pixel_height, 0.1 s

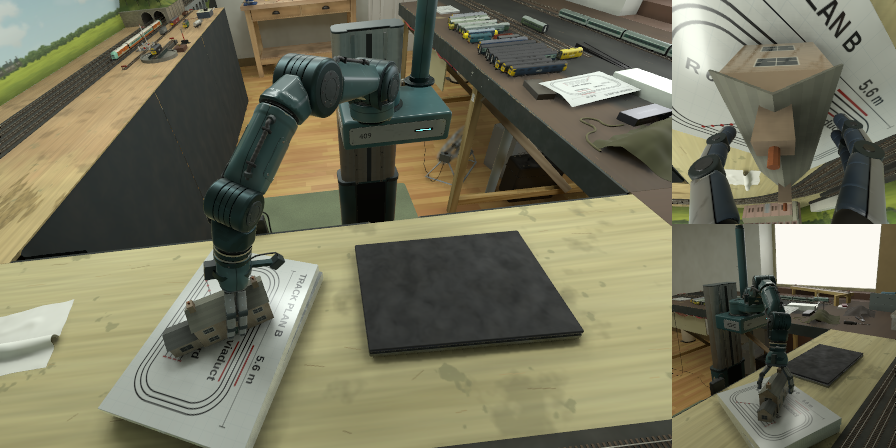R -234 511 331, -28 95 -13, 42 0 -91, 98, tips 0 -57 123, 10 56 124, -10 56 124. Camera 609, -5 69 72, 100 7 0

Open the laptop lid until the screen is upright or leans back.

R225293134500500500482t500509500i500489500m500489500
